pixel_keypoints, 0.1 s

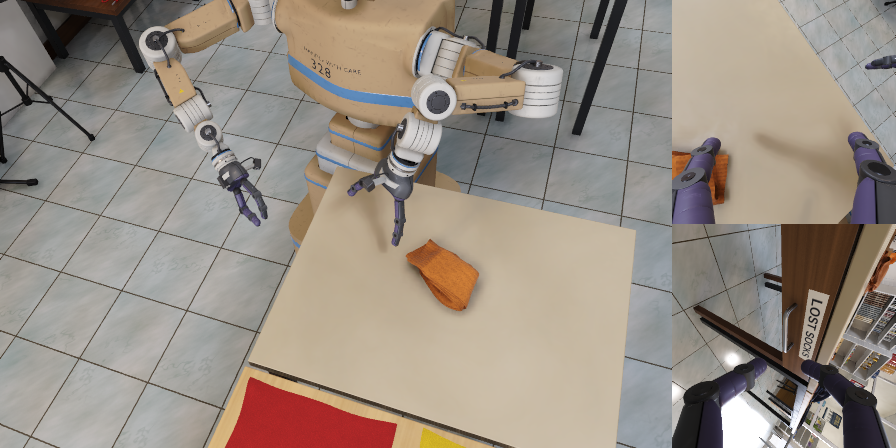R -187 -17 1442, 53 84 -6, 42 -33 -84, 35, tips 0 -26 146, 0 25 147. L 81 -19 1254, -31 63 71, -60 -71 36, 126, tips 0 75 146, 0 -74 147. Base. Camera 1894, -9 -58 -81

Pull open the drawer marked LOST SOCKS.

R409445506428513503436499499t500500500i500500500 L580440485537467486583536480t500500500i500500500 B500500500
